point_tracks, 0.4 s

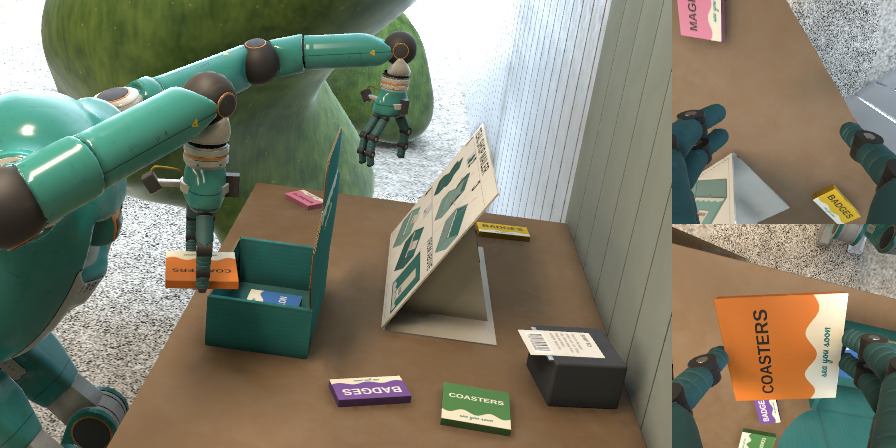R -188 54 1289, -10 92 37, -17 -39 91, 92, tips 0 -56 146, 12 54 147, -12 54 147. L 106 -151 2027, -12 93 35, 69 -17 70, 97, tips 0 57 146, 12 -57 147, -12 -57 147. Base. Camera 728, 10 -92 -37
0: (203.8, 180.9, 1.244)
1: (201.5, 279.6, 1.239)
2: (198.4, 245.4, 1.340)
3: (0.000, -0.056, 0.146)
4: (0.012, 0.054, 0.147)
5: (-0.012, 0.054, 0.147)
10: (391.2, 100.3, 1.985)
11: (400.5, 150.6, 2.068)
12: (365.6, 157.1, 1.986)
13: (0.000, 0.057, 0.146)
14: (0.012, -0.057, 0.147)
15: (-0.012, -0.057, 0.147)
base: (0.000, 0.000, 0.000)

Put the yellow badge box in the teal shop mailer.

0: (203.8, 180.8, 1.244)
1: (201.3, 277.2, 1.245)
2: (198.6, 247.4, 1.333)
3: (0.000, -0.042, 0.146)
4: (0.012, 0.043, 0.148)
5: (-0.012, 0.042, 0.147)
10: (394.6, 101.2, 2.005)
11: (403.8, 149.9, 2.091)
12: (370.6, 158.1, 2.007)
14: (0.012, -0.056, 0.147)
15: (-0.012, -0.056, 0.147)
